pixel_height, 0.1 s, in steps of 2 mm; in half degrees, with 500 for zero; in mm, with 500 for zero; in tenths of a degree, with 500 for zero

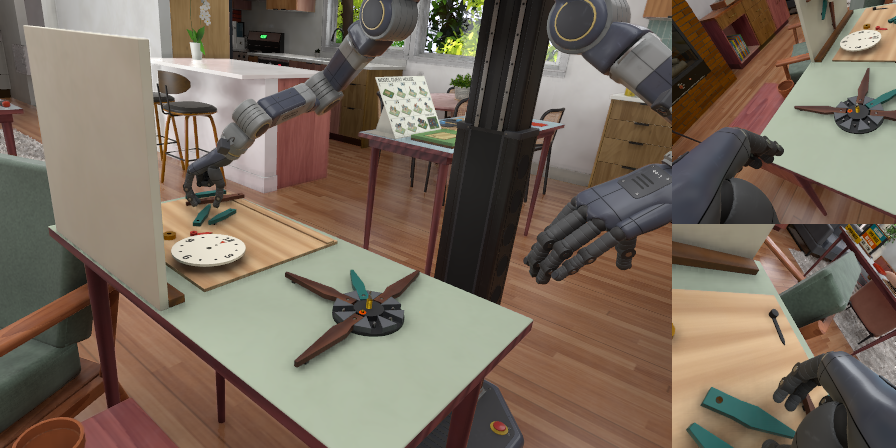R -289 393 1091, 0 100 6, -99 -1 17, 35, tips 15 22 124, 24 72 125, 6 72 126, -10 40 66, -21 39 60. L 308 233 516, -3 97 26, 99 0 13, 96, tips 15 12 123, 21 -106 124, 4 -106 125, -13 -107 122, -28 -104 102. Base. Camera 1217, 2 37 93, 100 -6 0

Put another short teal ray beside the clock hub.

R205204408500500500492t500504500i500495500m500494499r500500499l500500500 L579260492 B500500500
